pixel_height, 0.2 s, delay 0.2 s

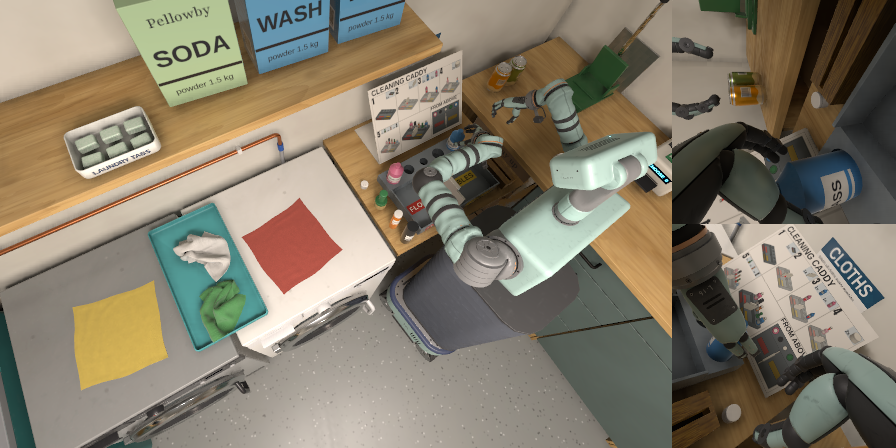R 659 1050 879, 0 100 0, -83 0 56, 44, tips 12 11 104, 18 68 105, 3 68 105. L 534 1122 844, -51 75 42, -63 0 -77, 70, tips 13 2 105, 18 -80 106, 3 -80 106. Base. Camera 1234, 4 92 39, 100 -4 0

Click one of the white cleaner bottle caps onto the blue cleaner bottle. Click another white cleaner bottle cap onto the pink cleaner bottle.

R501117185500500500502t500499500i500501500m500501500 L467133162500500500501t500501500i500500500m500499500 B500500500
